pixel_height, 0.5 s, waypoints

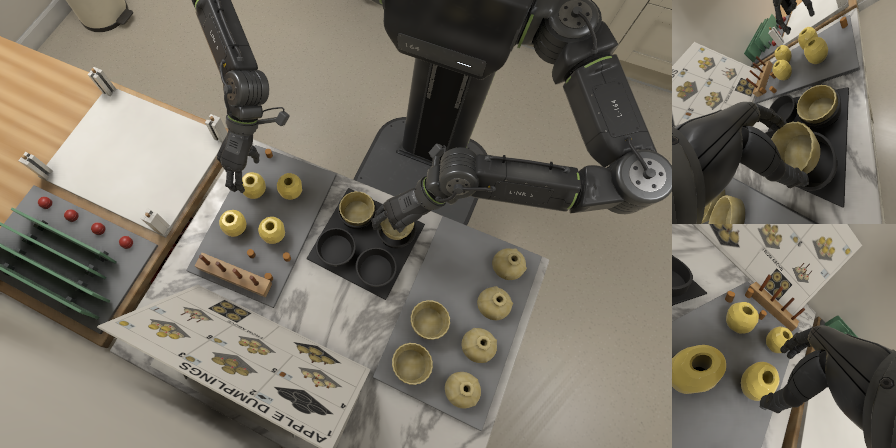R -243 921 493, 0 100 0, -44 0 -90, 64, tips 13 1 104, 20 78 106, 5 78 105, -8 34 56, -17 32 50. L 83 931 383, 0 100 0, 97 0 25, 68, tips 13 -1 105, 20 -81 106, 5 -82 105, -8 -35 48, -18 -34 44. Base. Camera 1017, -5 93 37, 100 5 0

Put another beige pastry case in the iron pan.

R246173096500500500499t500501500i500500500m500500500r500500500l500500499 L398221063500500500484t500495501i500502500m500502500r499500501l500501501 B500500500
